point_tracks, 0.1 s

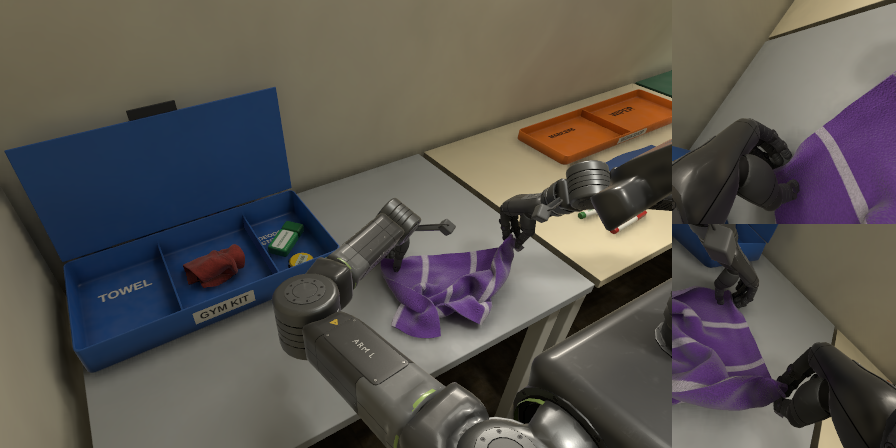R 381 35 1001, 3 77 64, -59 -50 63, 3, tips 11 33 124, 22 49 125, 4 53 127, -13 47 122, -28 49 109. L 143 85 1087, 2 79 61, -6 61 -79, 27, tips 14 -23 124, 21 -66 125, 4 -65 125, -12 -64 122, -28 -73 110. Base. Camera 777, -3 -77 -64
0: (522.9, 194.5, 0.925)
1: (514.4, 242.1, 0.994)
2: (505.5, 236.5, 1.009)
3: (0.011, 0.033, 0.124)
4: (0.022, 0.049, 0.125)
5: (0.004, 0.053, 0.127)
6: (-0.013, 0.047, 0.122)
7: (-0.028, 0.049, 0.109)
10: (398.8, 218.6, 1.013)
11: (395.9, 265.9, 1.068)
12: (395.0, 252.4, 1.106)
13: (0.014, -0.023, 0.124)
14: (0.021, -0.066, 0.125)
15: (0.004, -0.065, 0.125)
16: (-0.012, -0.064, 0.122)
17: (-0.028, -0.073, 0.110)
base: (0.000, 0.000, 0.000)

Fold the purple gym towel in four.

0: (522.9, 194.4, 0.925)
1: (513.8, 241.5, 0.995)
2: (506.1, 236.7, 1.008)
3: (0.019, 0.066, 0.110)
4: (0.018, 0.030, 0.116)
5: (0.005, 0.041, 0.120)
6: (-0.012, 0.047, 0.122)
7: (-0.028, 0.050, 0.109)
10: (398.1, 221.0, 1.013)
11: (395.1, 267.3, 1.070)
12: (394.4, 256.1, 1.101)
13: (0.015, -0.027, 0.124)
14: (0.021, -0.061, 0.125)
15: (0.004, -0.060, 0.125)
16: (-0.012, -0.058, 0.122)
17: (-0.028, -0.069, 0.110)
